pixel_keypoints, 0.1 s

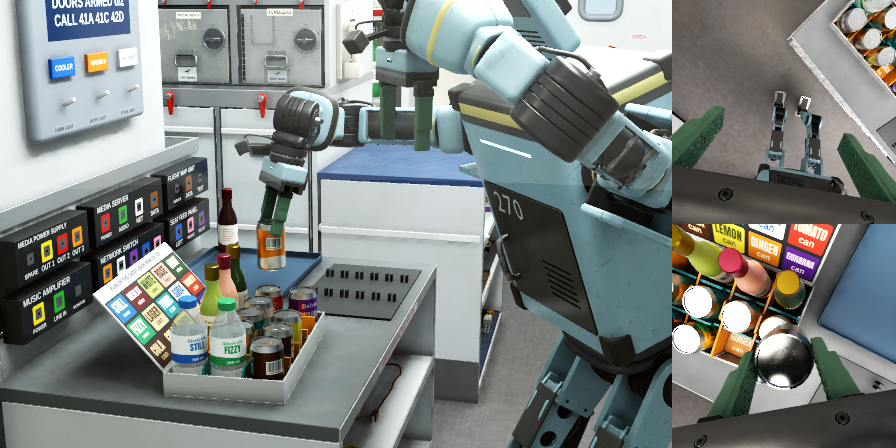R -121 3 1742, -24 96 14, -41 -22 89, 51. L 96 -125 1319, 0 97 25, -33 -23 92, 110. Base. Camera 639, 0 -97 -25

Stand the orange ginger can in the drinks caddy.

R460407473453508473438498470 L568239500 B500500500
